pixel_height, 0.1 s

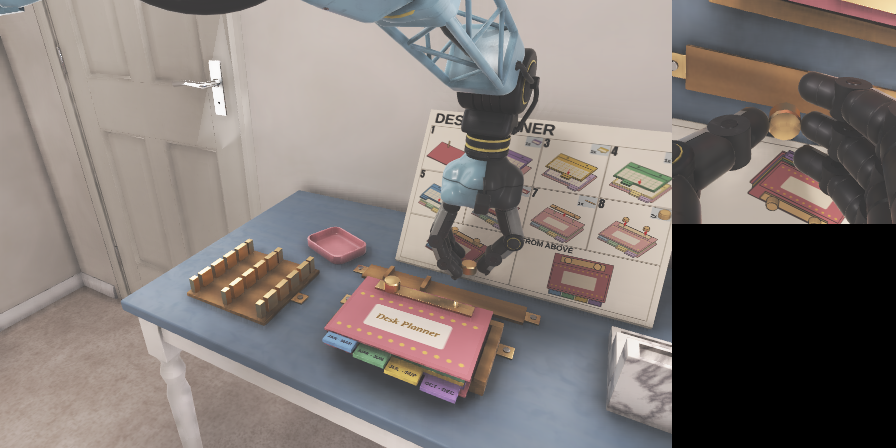R 211 369 589, 0 100 0, -94 0 34, 22, tips 0 -23 176, 30 18 178, 0 22 179, -30 19 178. Base. Camera 450, -1 46 89, 100 2 0

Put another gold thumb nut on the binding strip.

R468254104500460501485t500502499i500500500m500496499r500500500 B500500500
